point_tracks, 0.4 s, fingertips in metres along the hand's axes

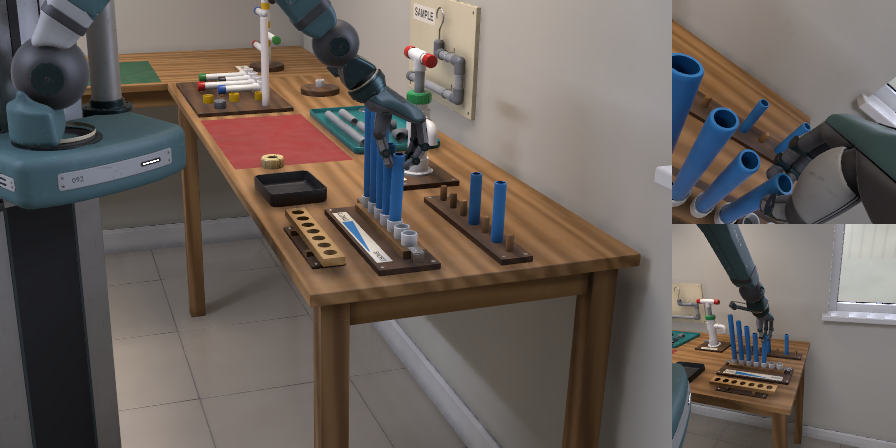R 108 -109 1614, -1 92 40, 99 -3 10, 13, tips 15 31 124, 24 60 125, 7 59 125. Base. Camera 1408, 0 -94 -34
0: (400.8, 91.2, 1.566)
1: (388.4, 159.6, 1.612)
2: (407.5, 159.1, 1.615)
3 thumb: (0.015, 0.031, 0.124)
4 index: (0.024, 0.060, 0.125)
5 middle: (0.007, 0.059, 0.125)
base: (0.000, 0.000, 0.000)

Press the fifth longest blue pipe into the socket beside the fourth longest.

0: (399.7, 91.6, 1.572)
1: (391.5, 160.0, 1.616)
2: (402.9, 159.6, 1.619)
3 thumb: (0.017, 0.048, 0.118)
4 index: (0.022, 0.052, 0.123)
5 middle: (0.006, 0.052, 0.122)
